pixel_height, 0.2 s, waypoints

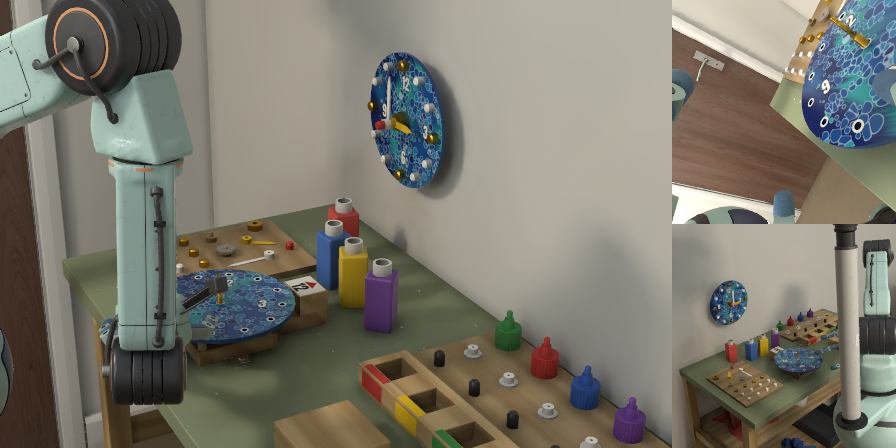R -223 665 1265, -12 16 98, 5 99 -16, 128, tips 0 -72 146, 62 36 147, -62 36 147. Base. Camera 779, 0 41 91, 100 -1 0

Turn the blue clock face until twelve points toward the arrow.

R163283126485468495501t500499500i501500500m499501500 B500500500
